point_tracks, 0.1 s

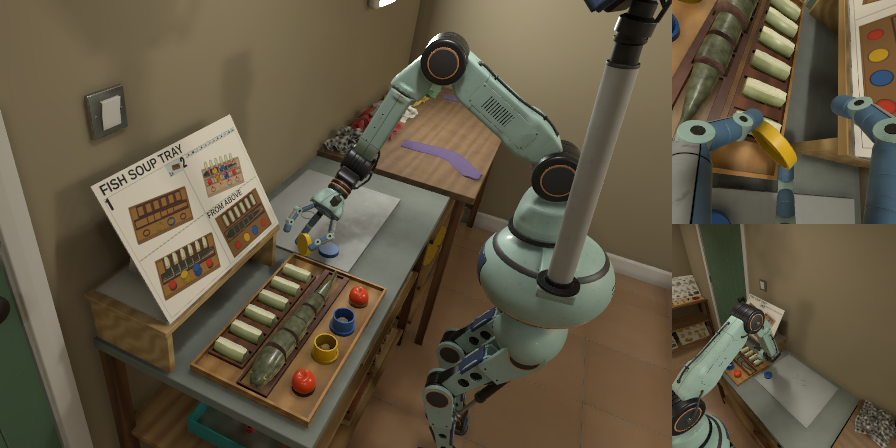R -85 40 1297, -57 80 -17, -79 -49 37, 75, tips 0 -31 147, 50 29 147, -40 26 148. Base. Camera 885, 11 -82 -56
0: (328.8, 201.6, 1.317)
1: (316.4, 248.0, 1.279)
2: (288.1, 229.5, 1.314)
3: (0.000, -0.031, 0.147)
4: (0.050, 0.029, 0.147)
5: (-0.040, 0.026, 0.148)
base: (0.000, 0.000, 0.000)

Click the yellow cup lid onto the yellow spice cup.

0: (328.6, 198.1, 1.341)
1: (314.7, 241.7, 1.301)
2: (290.4, 226.4, 1.326)
3: (0.000, -0.025, 0.145)
5: (-0.034, 0.019, 0.147)
